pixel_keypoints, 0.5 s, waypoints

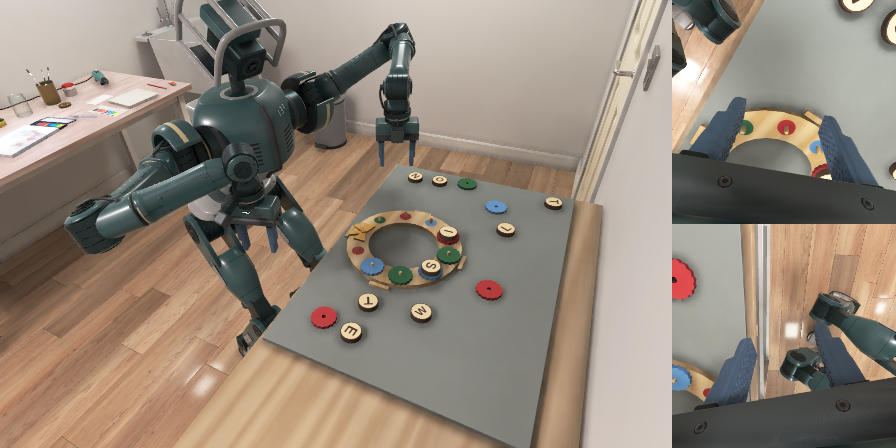R -166 46 941, 7 78 62, -98 -8 20, 54. L 168 -174 1188, 7 79 61, 99 -1 -11, 68. Base. Camera 760, -7 -78 -62

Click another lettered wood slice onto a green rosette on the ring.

R413463500440532500408528501 L560344500575404500543405500 B506531341
